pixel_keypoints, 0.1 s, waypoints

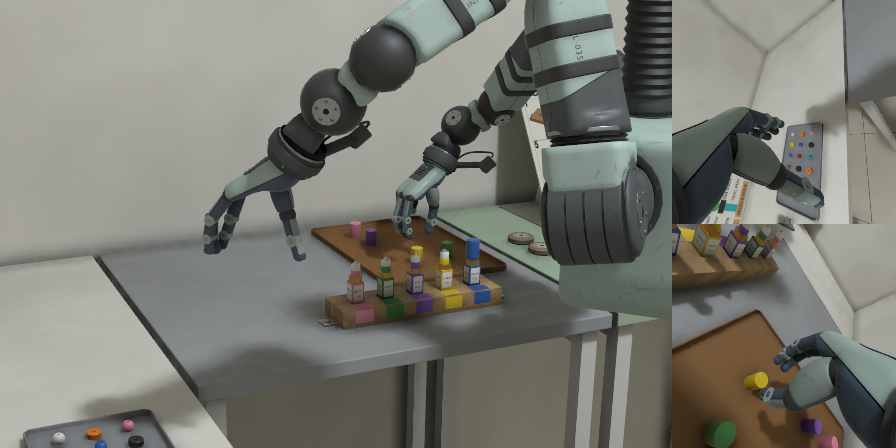R 145 11 1983, 0 96 30, -86 15 -49, 31, tips 12 17 105, 20 61 106, 6 61 105, -8 34 55. L -88 27 1271, 0 96 29, 92 11 -37, 81, tips 13 10 103, 18 -89 104, 3 -89 105, -11 -90 102. Base. Camera 1444, 0 -96 -29

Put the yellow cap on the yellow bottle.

R581426503590520502569527503t500500500i500500500m500500500r500500500 L420379500 B500500501
